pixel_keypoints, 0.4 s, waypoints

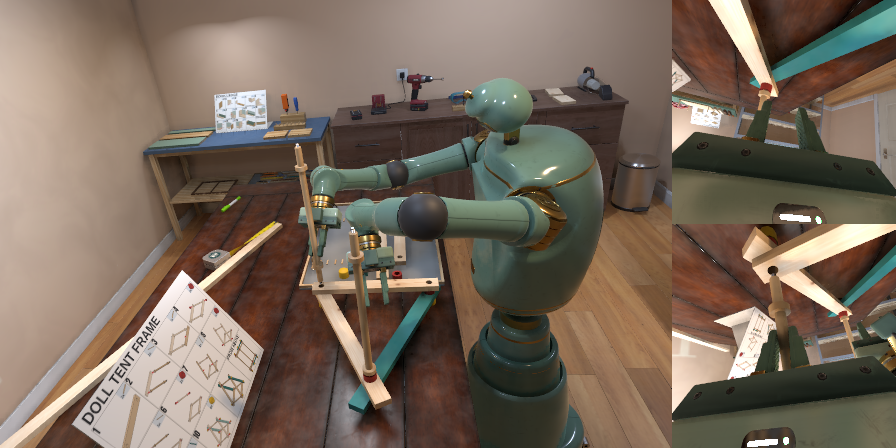R -54 76 1210, -11 96 -25, 95 3 -30, 14. L 95 180 1043, 13 95 -30, 99 -13 1, 34. Base. Camera 825, -12 -87 -48

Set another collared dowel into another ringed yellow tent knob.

R485483504476545502483546506 L531539500551610500528615500
